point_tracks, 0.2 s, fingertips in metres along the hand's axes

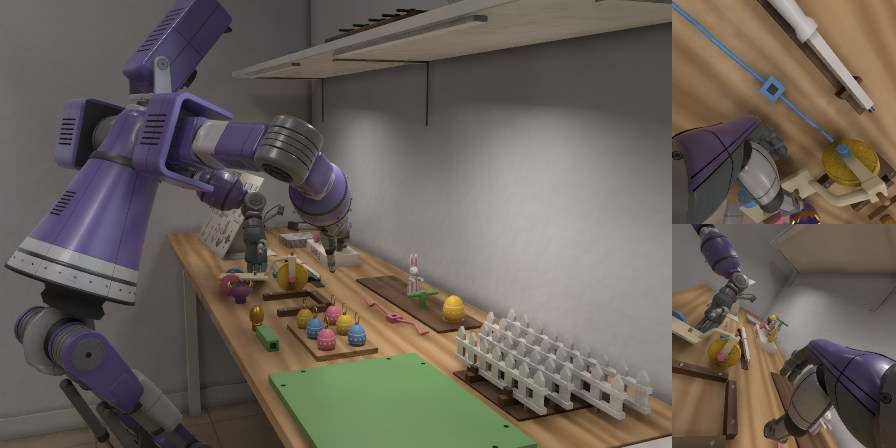R -4 78 1541, 7 82 56, 12 -57 81, 65, tips 15 7 124, 24 87 125, 6 87 125, -10 40 66. L -211 118 1784, 13 40 -91, 2 -92 -40, 60, tips 15 -9 125, 21 -85 126, 4 -84 126, -13 -85 122. Base. Camera 476, 0 -99 -17
0: (329.8, 214.2, 1.473)
1: (331.2, 266.5, 1.506)
2: (335.5, 245.0, 1.575)
3 thumb: (0.015, 0.007, 0.124)
4 index: (0.024, 0.087, 0.125)
5 middle: (0.006, 0.087, 0.125)
6 ring: (-0.010, 0.040, 0.066)
10: (258.8, 246.8, 1.894)
11: (259.2, 252.3, 1.768)
12: (259.9, 278.0, 1.800)
13 thumb: (0.015, -0.009, 0.125)
14 index: (0.021, -0.085, 0.126)
15 middle: (0.004, -0.084, 0.126)
16 ring: (-0.013, -0.085, 0.122)
base: (0.000, 0.000, 0.000)

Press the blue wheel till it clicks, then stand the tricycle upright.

0: (329.8, 213.9, 1.473)
1: (331.2, 266.2, 1.507)
2: (335.6, 244.8, 1.576)
5 middle: (0.006, 0.087, 0.126)
6 ring: (-0.010, 0.040, 0.065)
10: (258.8, 232.5, 1.898)
11: (258.3, 233.1, 1.768)
12: (259.7, 266.8, 1.809)
13 thumb: (0.015, 0.001, 0.125)
14 index: (0.021, -0.094, 0.126)
15 middle: (0.004, -0.099, 0.124)
16 ring: (-0.013, -0.095, 0.122)
